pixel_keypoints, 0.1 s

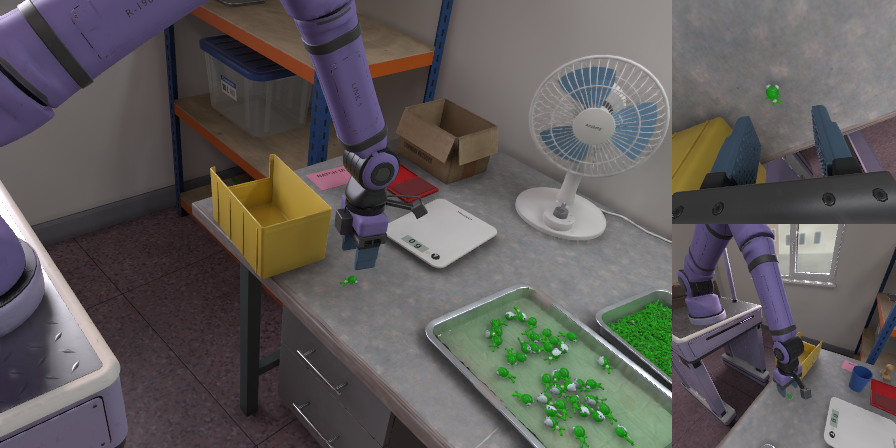R 41 52 1085, -9 82 57, 35 56 -75, 49. Camera 746, 9 -81 -57

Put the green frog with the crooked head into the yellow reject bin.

R527479516512542515526576515
